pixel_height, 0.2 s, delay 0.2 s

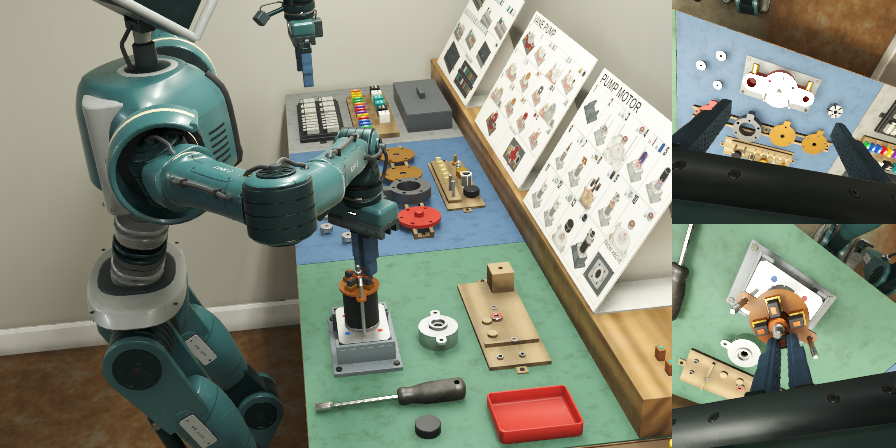R -4 702 1238, 0 100 0, -75 0 66, 9. L -109 543 1815, 0 100 0, -16 0 99, 110. Base. Camera 845, -3 45 89, 100 8 0

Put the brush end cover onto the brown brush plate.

R366263146500500500515 L304072303 B500500500
